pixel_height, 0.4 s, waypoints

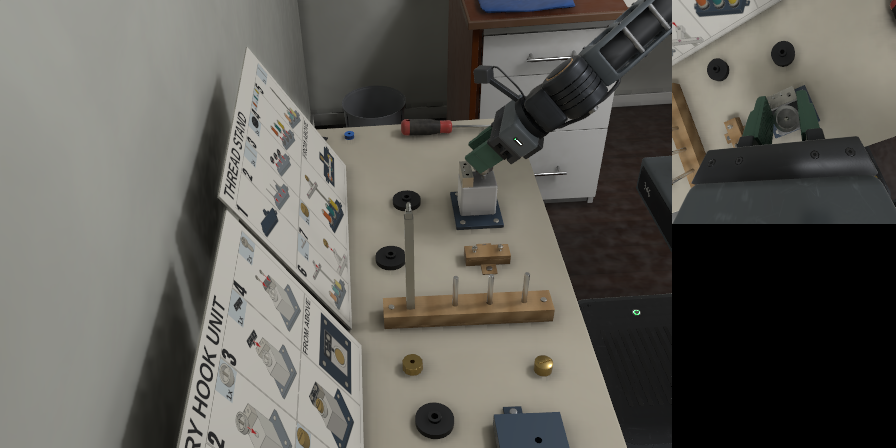R 182 690 998, -68 71 19, 28 1 96, 31. Base. Camera 807, -5 63 77, 100 8 0

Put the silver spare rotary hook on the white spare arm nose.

R479154115500501500469 B500500500
